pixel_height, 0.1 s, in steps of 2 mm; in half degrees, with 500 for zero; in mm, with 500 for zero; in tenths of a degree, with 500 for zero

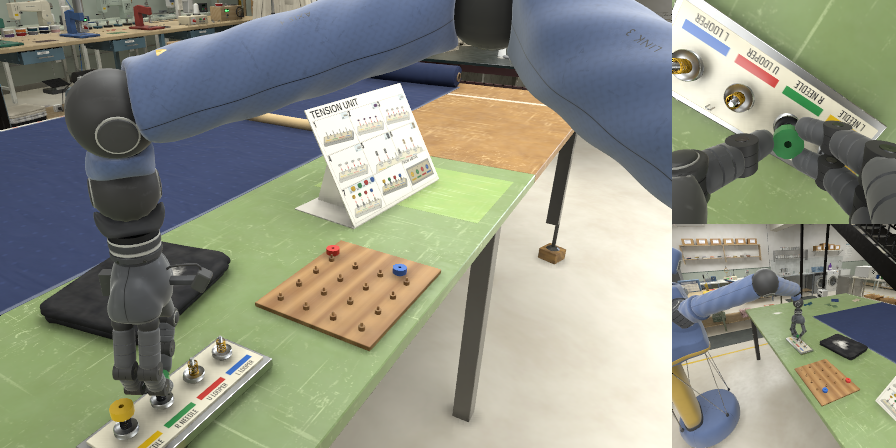R -238 491 574, 0 100 0, -3 0 -100, 16, tips 0 -20 176, 15 19 178, -15 18 177. Base. Camera 1422, 0 43 90, 100 0 0

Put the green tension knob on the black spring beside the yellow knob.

R159371465500546499485t500507498i500495498m500496499 B500500500
